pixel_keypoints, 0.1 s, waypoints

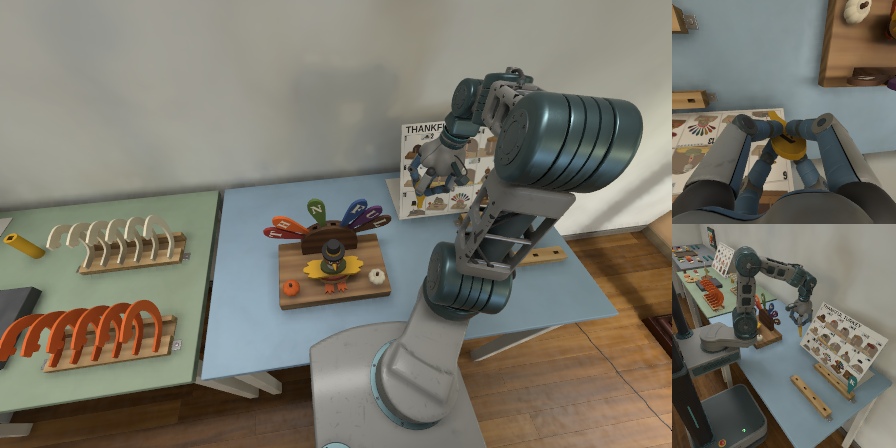R 239 -99 748, -13 55 82, -79 -56 25, 11, tips 0 -15 157, 16 0 157, 0 15 157, -16 0 157. Base. Head -7 54. Camera 742, 0 -59 -81

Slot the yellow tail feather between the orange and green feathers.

R594391483579445488573439484t500510495i489500493m500486492r514500493 B500500500 E501499
